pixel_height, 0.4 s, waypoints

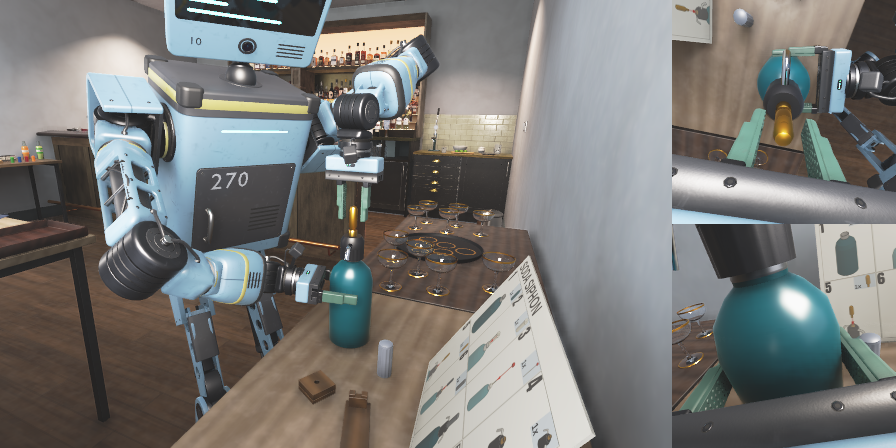R 48 355 757, 99 7 -13, -13 1 -99, 93. L 41 182 757, 0 100 1, -93 0 38, 38. Base. Camera 480, 1 26 97, 100 -2 0

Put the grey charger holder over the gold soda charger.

R352288125500500500491 L352212301500500500500
